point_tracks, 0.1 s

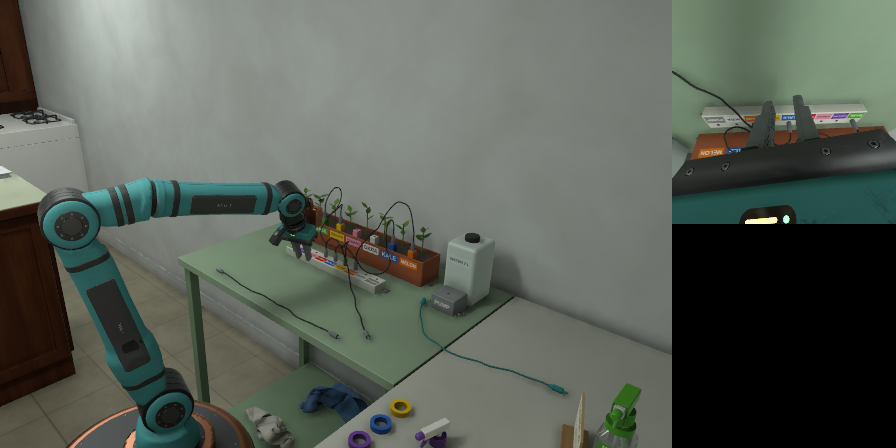R -99 95 1622, 16 74 65, -88 -19 43, 24. Base. Camera 816, 1 -93 -37
0: (294.5, 225.2, 1.544)
1: (308.9, 255.6, 1.613)
2: (296.6, 252.6, 1.631)
base: (0.000, 0.000, 0.000)

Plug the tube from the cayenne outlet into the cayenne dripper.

0: (313.3, 227.1, 1.517)
1: (322.6, 262.5, 1.572)
2: (308.7, 260.5, 1.584)
